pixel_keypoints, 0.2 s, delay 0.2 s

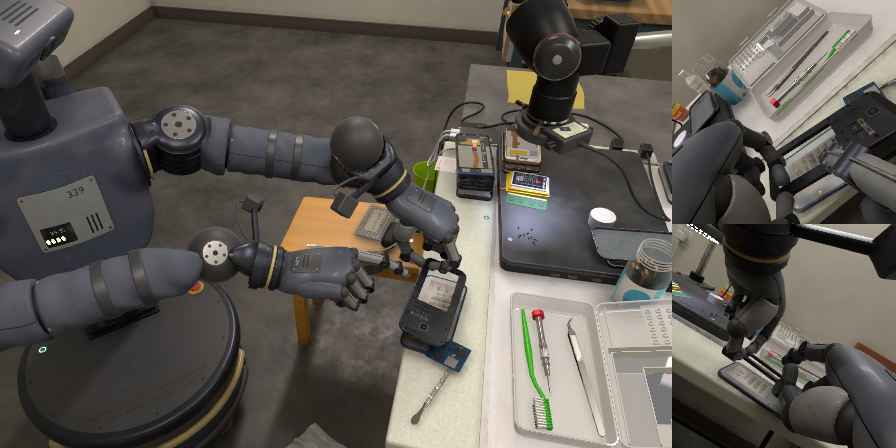R 45 99 764, 60 54 59, 80 -34 -50, 0, tips 33 78 94, 29 109 121, 5 40 64, -10 38 59, -22 37 54. L 140 66 803, 11 76 64, -92 -17 36, 0, tips 17 -35 106, 21 -55 107, 7 -45 62, -11 -43 55, -22 -42 50. Camera 624, -2 -75 -66

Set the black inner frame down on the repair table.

R460528498508596499520590499t500500501m500499500r500500500l500500501 L591466494587558493597561495t501494498i500509494m500500500r500500500l500500500
